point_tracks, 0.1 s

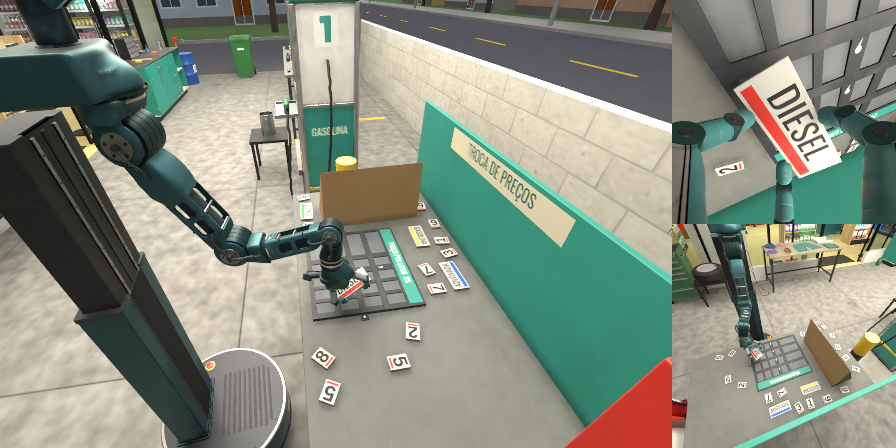R 47 197 965, 41 50 76, 48 -83 29, 71, tips 0 -42 152, 41 23 152, -37 21 152. Base. Camera 819, -2 -80 -60
0: (334.4, 271.7, 0.874)
1: (343.4, 299.7, 0.952)
2: (357.0, 273.6, 0.978)
3: (0.000, -0.042, 0.152)
4: (0.041, 0.023, 0.152)
5: (-0.037, 0.021, 0.152)
base: (0.000, 0.000, 0.000)

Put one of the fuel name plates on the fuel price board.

0: (325.2, 260.5, 0.919)
1: (338.4, 282.1, 1.007)
2: (353.8, 264.3, 1.004)
3: (0.000, -0.037, 0.151)
4: (0.028, 0.016, 0.150)
5: (-0.027, 0.020, 0.151)
